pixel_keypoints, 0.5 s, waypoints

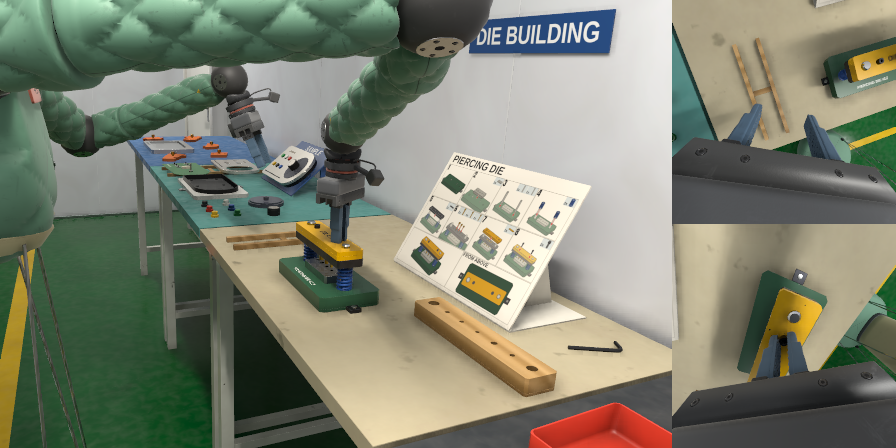R 6 24 1169, -5 96 27, -51 21 -83, 11. L -180 -157 1451, 36 91 20, -10 25 -96, 60. Base. Camera 1315, 4 -96 -26

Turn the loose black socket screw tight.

R504428500506515494498518506 L408336500 B500500500
